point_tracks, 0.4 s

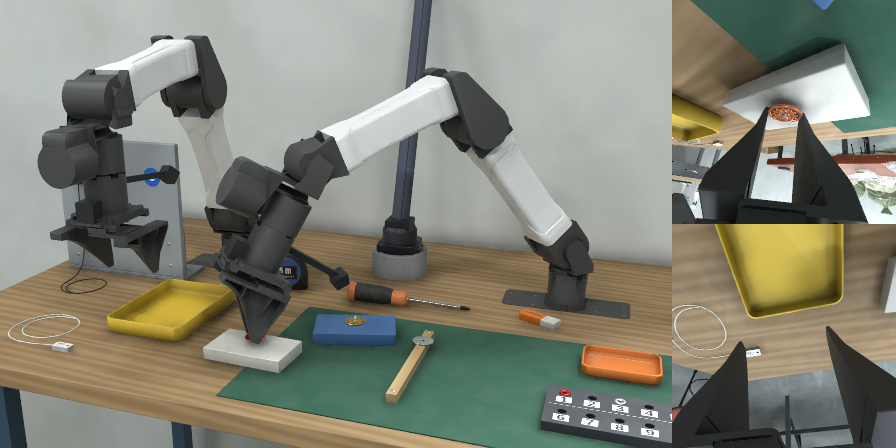R -299 55 1110, 1 96 28, 94 9 -34, 75. L -113 150 1063, -47 88 10, 33 28 -90, 29. Camera 1277, -1 -96 -28
0: (123.9, 181.1, 1.076)
1: (104.3, 257.4, 1.126)
2: (159.1, 264.2, 1.094)
10: (294.7, 255.7, 1.051)
11: (259.1, 337.3, 1.041)
12: (250.8, 323.1, 1.085)

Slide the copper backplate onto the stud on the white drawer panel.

0: (124.0, 181.1, 1.076)
1: (104.4, 257.4, 1.126)
2: (159.2, 264.2, 1.094)
10: (295.0, 257.1, 1.052)
11: (259.1, 338.1, 1.043)
12: (251.5, 325.0, 1.084)
